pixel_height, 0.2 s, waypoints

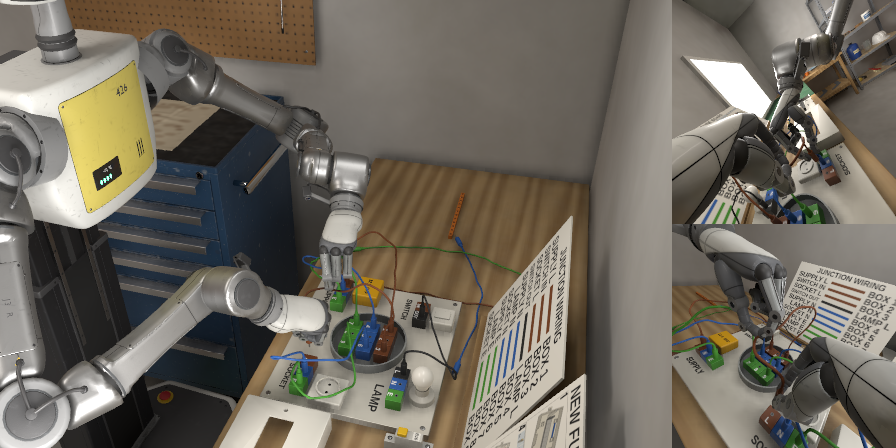R -76 867 925, 1 93 36, 100 -2 4, 0, tips 17 39 134, 18 60 135, 7 49 68, -11 47 60. L -32 813 992, -5 94 -34, 13 34 93, 0, tips 19 -46 124, 19 -58 124, 7 -48 67, -11 -46 60. Base. Camera 966, -2 56 83, 100 3 0

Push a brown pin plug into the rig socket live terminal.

R308337088500501500501t505536481i507464479m500500500r500500500 L330291142501499500501t502484492i503515491m500500501r500500500 B500500500
